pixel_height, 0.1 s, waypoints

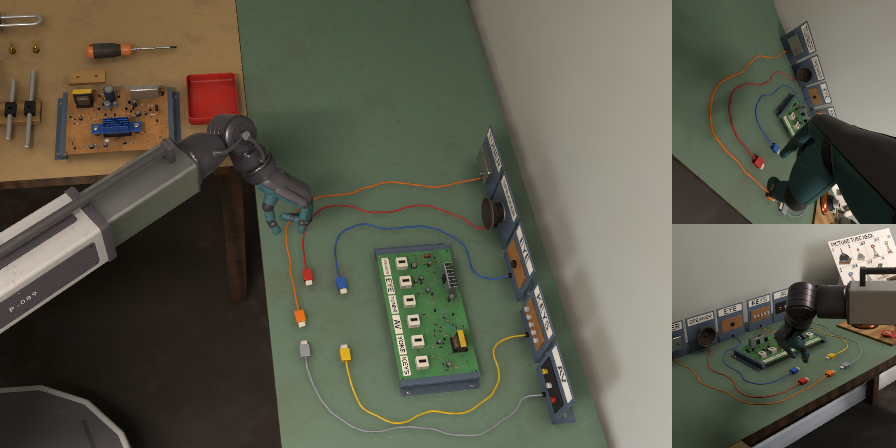R 5 1281 803, -1 89 -45, 99 8 14, 14, tips 15 24 122, 15 71 123, 6 37 87, -9 31 78, -18 32 71. Base. Camera 1396, 6 84 54, 100 -7 0

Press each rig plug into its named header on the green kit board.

R301244088482497492499t500500500i500500500m500500500r500500500l501500500 B500500500
